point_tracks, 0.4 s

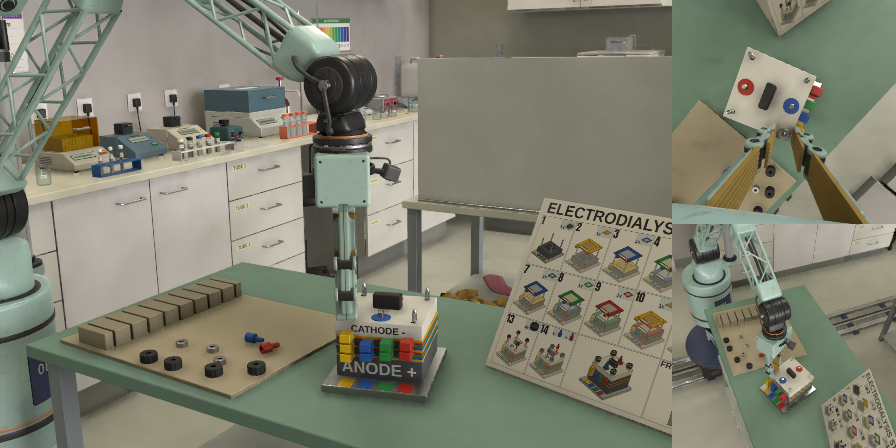R 17 121 1250, 3 97 24, -3 24 -97, 30. Base. Camera 1397, -3 -97 -23
0: (343.6, 225.8, 1.222)
1: (345.8, 294.6, 1.275)
2: (345.3, 305.2, 1.226)
base: (0.000, 0.000, 0.000)

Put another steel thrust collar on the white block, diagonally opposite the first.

0: (323.7, 198.4, 1.228)
1: (326.3, 268.0, 1.280)
2: (326.1, 277.4, 1.232)
